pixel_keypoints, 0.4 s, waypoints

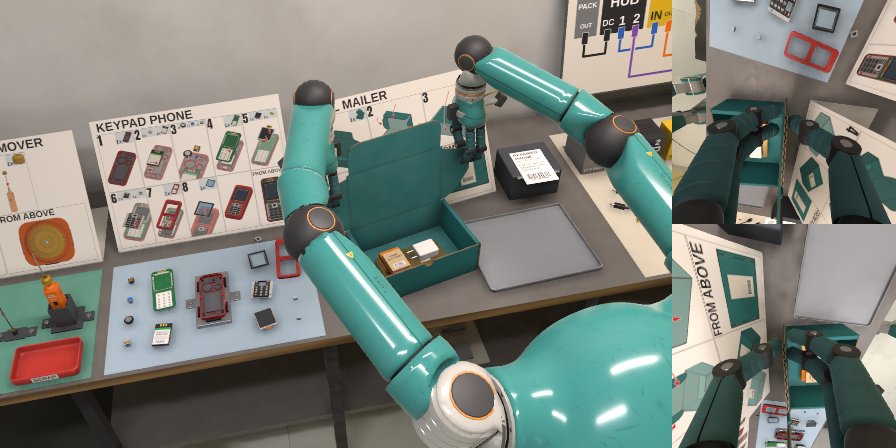R 274 -151 1439, 6 72 69, 38 62 -69, 3, tips 0 -9 146, 12 12 146, -12 9 147. L -24 -50 1362, 6 73 68, -39 -61 69, 8, tips 0 13 145, 12 -13 146, -12 -13 146. Base. Camera 1096, -6 -72 -69

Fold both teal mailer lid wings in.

R633327494628394493630401496t500500500i500493500m500501500 L485396495488463492493470498t500496500i500506500m500506500 B500500500
